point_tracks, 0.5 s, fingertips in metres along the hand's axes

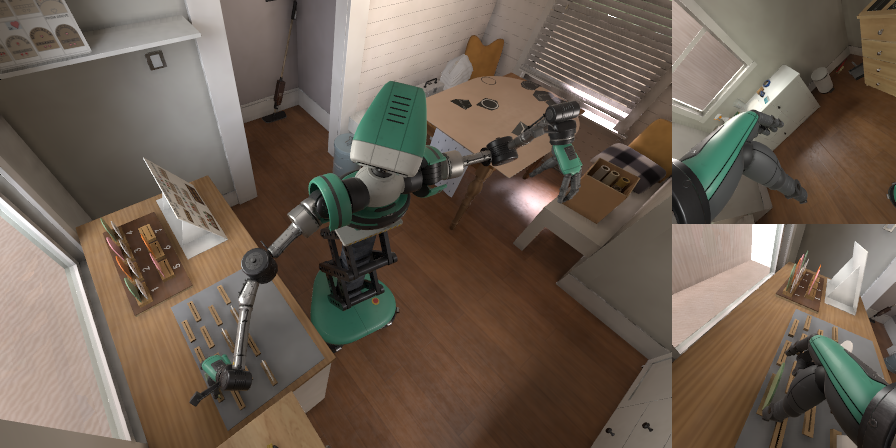R -407 501 1023, -33 73 60, -60 -65 46, 62, tips 15 -6 124, 15 99 126, 6 44 74, -10 40 66, -21 39 60. L 660 -118 1000, -6 61 79, -44 -73 52, 96, tips 15 12 123, 21 -106 124, 4 -106 125, -13 -107 122, -28 -104 102. Base. Camera 1268, 6 -61 -79
0: (211.6, 362.2, 0.951)
1: (213.3, 391.2, 1.004)
2: (202.6, 368.6, 1.042)
3 thumb: (0.015, -0.006, 0.124)
4 index: (0.015, 0.099, 0.126)
5 middle: (0.006, 0.044, 0.074)
6 ring: (-0.010, 0.040, 0.066)
7 little: (-0.021, 0.039, 0.060)
10: (571.1, 155.6, 0.905)
11: (532.0, 173.3, 1.030)
12: (561.3, 198.1, 0.970)
13 thumb: (0.015, 0.012, 0.123)
14 index: (0.021, -0.106, 0.124)
15 middle: (0.004, -0.106, 0.125)
16 ring: (-0.013, -0.107, 0.122)
17 little: (-0.028, -0.104, 0.102)
base: (0.000, 0.000, 0.000)

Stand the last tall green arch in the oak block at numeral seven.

0: (213.2, 364.9, 0.970)
1: (214.8, 393.3, 1.023)
2: (204.2, 370.9, 1.061)
6 ring: (-0.010, 0.040, 0.065)
7 little: (-0.021, 0.039, 0.059)
10: (571.2, 155.7, 0.905)
11: (532.1, 173.4, 1.030)
12: (561.4, 198.2, 0.970)
